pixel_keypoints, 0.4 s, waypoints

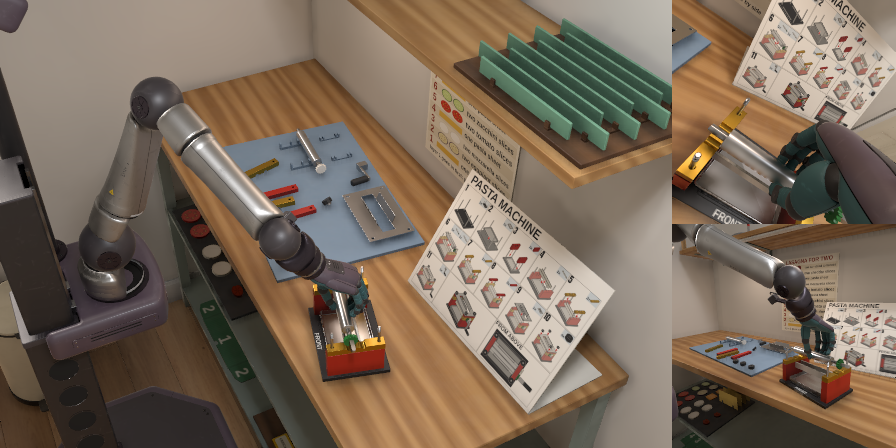R 9 160 1607, 1 76 65, 98 -13 15, 19, tips 16 33 124, 21 67 126, 4 68 125, -12 68 121, -28 63 109. Base. Camera 1290, -1 -76 -65

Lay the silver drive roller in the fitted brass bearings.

R502559504497625504509623503t500521492i500484495m500493497r500497499l500500500
